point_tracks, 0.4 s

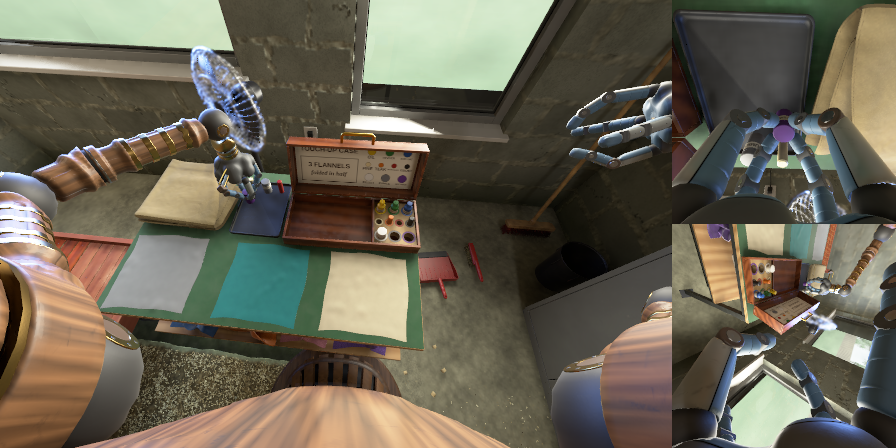R 539 -191 577, -80 11 60, -28 -94 -20, 40, tips 0 -30 179, 146 0 157, 0 30 179, -146 0 157. L -323 -116 938, 1 54 84, -76 55 -34, 26, tips 0 22 179, 23 0 179, 0 -24 179, -24 0 179. Camera 1630, 0 -53 -85
0: (661.2, 118.1, 0.505)
1: (579.0, 150.6, 0.583)
2: (576.5, 123.2, 0.571)
3: (0.000, -0.030, 0.179)
4: (0.146, 0.000, 0.157)
5: (0.000, 0.030, 0.179)
6: (-0.146, 0.000, 0.157)
10: (234.4, 167.1, 0.837)
11: (239.8, 194.2, 0.930)
12: (251.1, 187.7, 0.946)
13: (0.000, 0.022, 0.179)
14: (0.023, 0.000, 0.179)
15: (0.000, -0.024, 0.179)
16: (-0.024, 0.000, 0.179)

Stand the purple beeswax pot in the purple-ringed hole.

0: (661.3, 118.1, 0.505)
1: (579.1, 150.6, 0.583)
2: (576.6, 123.3, 0.571)
4: (0.146, 0.000, 0.158)
6: (-0.146, 0.000, 0.158)
10: (234.0, 166.3, 0.834)
11: (241.3, 192.6, 0.930)
12: (249.1, 188.1, 0.941)
13: (0.000, 0.014, 0.175)
14: (0.010, 0.000, 0.173)
15: (0.000, -0.012, 0.173)
16: (-0.013, 0.000, 0.174)
